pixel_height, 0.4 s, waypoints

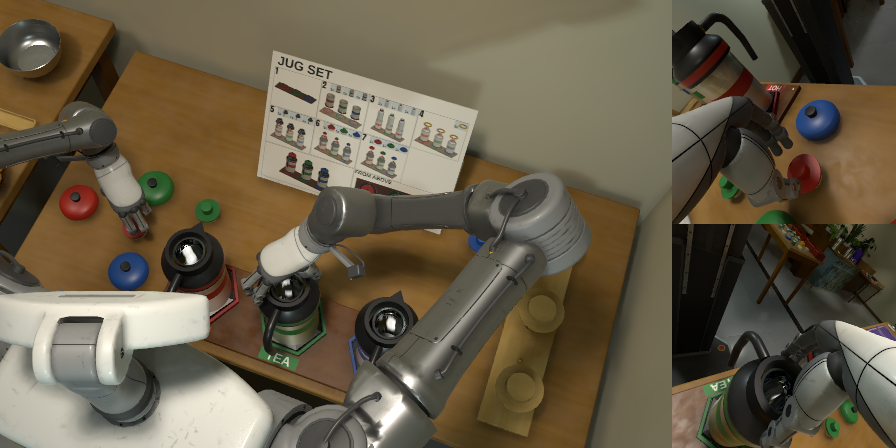R -92 1299 475, -1 100 0, -95 -1 -30, 96, tips 9 -5 134, 26 107 136, 7 107 136, -11 44 71. L -430 1458 687, 0 100 0, -58 0 82, 38, tips 14 -24 134, 26 -78 135, 7 -78 136, -11 -44 71. Base. Camera 1528, 0 91 42, 100 0 0

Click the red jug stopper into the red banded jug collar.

R286286228500500500501t500500500i500499500r500500500 L132221042500501500480t502488500i500512500m500510499r500500500 B500500500
